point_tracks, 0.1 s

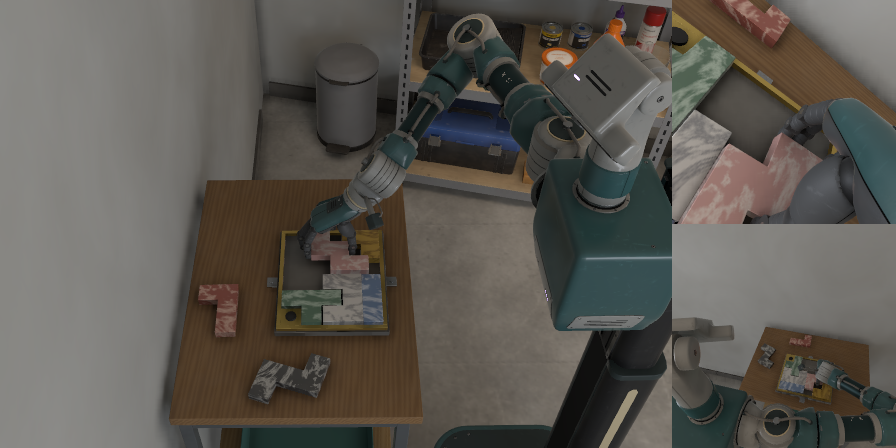R -12 54 1582, 2 70 71, -100 3 0, 74, tips 15 3 125, 23 92 125, 6 92 125, -10 43 56, -22 42 51. Base. Camera 1241, -1 -68 -74
0: (327.6, 208.0, 1.496)
1: (351.5, 248.3, 1.582)
2: (306.7, 249.5, 1.582)
3: (0.015, 0.003, 0.125)
4: (0.023, 0.092, 0.125)
5: (0.006, 0.092, 0.125)
6: (-0.010, 0.043, 0.056)
7: (-0.022, 0.042, 0.051)
base: (0.000, 0.000, 0.000)

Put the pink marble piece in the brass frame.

0: (327.7, 209.6, 1.500)
1: (348.0, 249.8, 1.586)
2: (310.5, 250.8, 1.586)
3: (0.016, 0.022, 0.124)
4: (0.023, 0.083, 0.126)
5: (0.006, 0.083, 0.125)
7: (-0.021, 0.041, 0.051)
